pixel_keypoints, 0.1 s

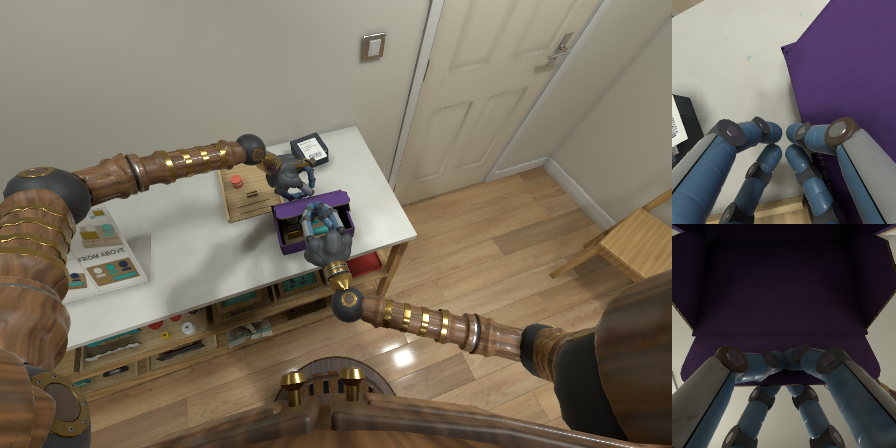R -60 -38 840, -32 -80 51, -68 -18 -71, 5, tips 0 -11 177, 11 -2 178, -3 14 179, -14 2 179. L -100 -122 1032, 46 27 85, 65 55 -53, 14, tips 0 17 179, 17 0 179, 0 -17 179, -16 0 179. Base. Camera 919, 0 -52 -85

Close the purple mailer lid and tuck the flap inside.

R490538523480483506477481513t500507496i488508493m506483489r513494492 L452426504474450506471445501t500500501i500500500m500500500r499502500 B500500500
